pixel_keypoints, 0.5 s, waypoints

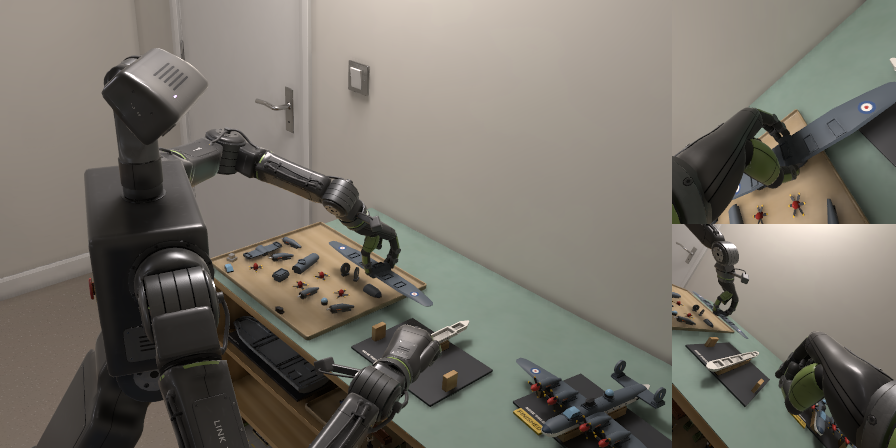R 135 238 1334, 28 42 86, 36 -88 31, 0, tips 21 44 80, 18 47 124, 6 44 74, -10 40 66, -22 38 59. L 100 96 1763, -1 89 45, -81 26 -53, 45, tips 15 -16 124, 23 -77 125, 6 -77 125, -10 -42 56, -22 -41 51. Base. Camera 969, 1 -89 -45

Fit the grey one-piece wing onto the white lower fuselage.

R562671499t500500500i500501501m500500501r500500500l500500500 L572551400559631404577619402t503464489i498519496m500518495r500500500l501501500 B500500500
